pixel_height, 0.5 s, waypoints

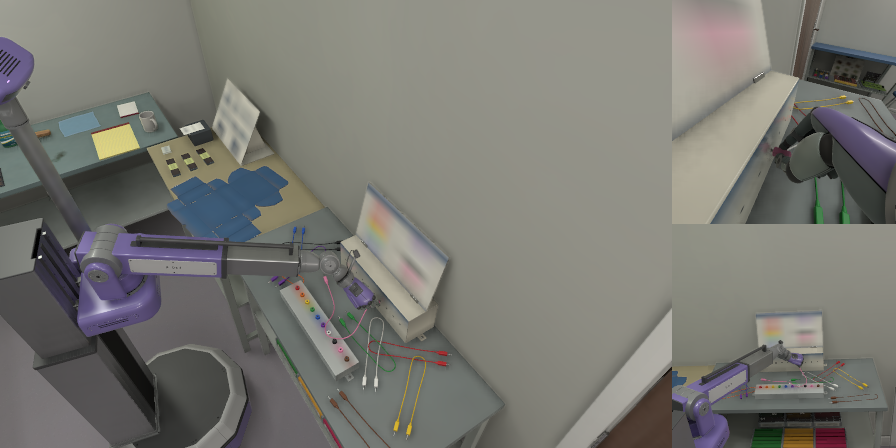R 98 1314 952, 42 87 26, 53 0 -85, 0, tips 14 45 121, 15 65 123, 7 33 71, -8 29 64, -17 31 56. Base. Camera 1392, -2 70 71, 100 3 0

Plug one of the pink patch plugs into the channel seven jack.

R375299077500499500500t505515493i503481494m500500500r500500499l501500501 B500500500
